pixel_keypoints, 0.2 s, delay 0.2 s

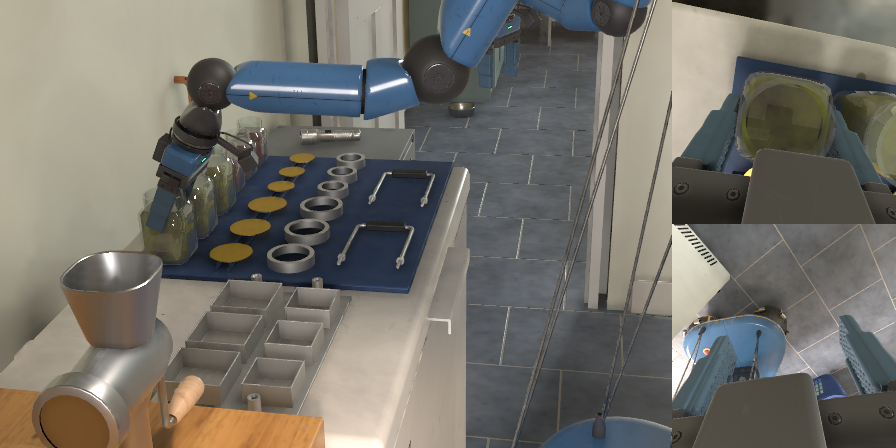R 347 -315 2184, 5 92 40, 62 -34 71, 94. L -258 -19 1571, -37 81 45, 23 -40 89, 74. Base. Camera 677, -5 -92 -40

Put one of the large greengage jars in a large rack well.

R661195500 L354353476340439475319470480 B500500500
